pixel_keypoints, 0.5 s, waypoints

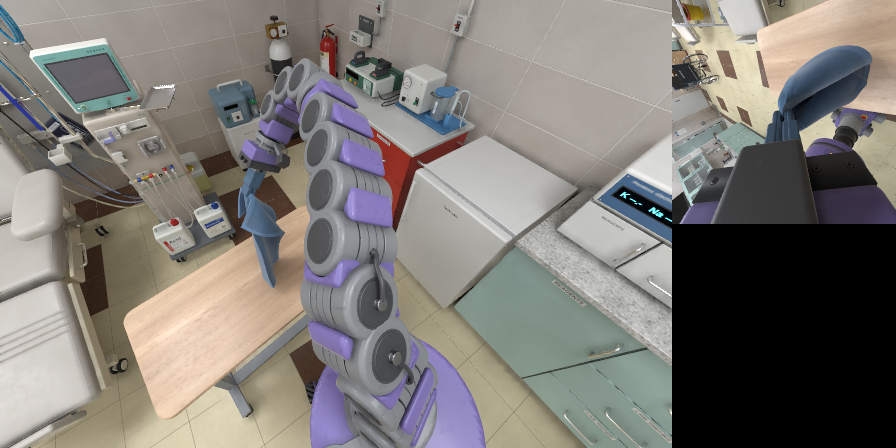R -228 -88 673, -49 80 35, 57 -1 82, 4. Base. Head -22 52. Camera 1749, 0 -61 -79

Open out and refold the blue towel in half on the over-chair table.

R430387500409449504414449494 B500500500
